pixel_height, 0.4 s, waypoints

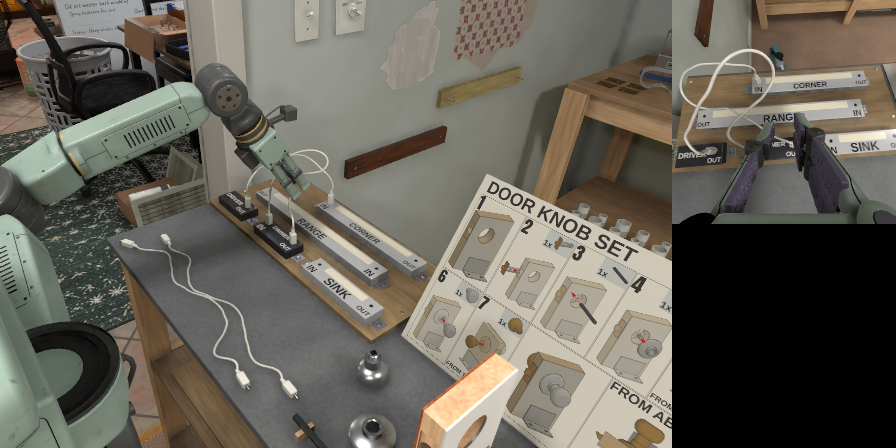R -64 497 870, 43 85 31, 58 0 -82, 24. Base. Camera 659, 2 56 83, 100 -4 0

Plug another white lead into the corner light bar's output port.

R250178167488545526500 B500500500
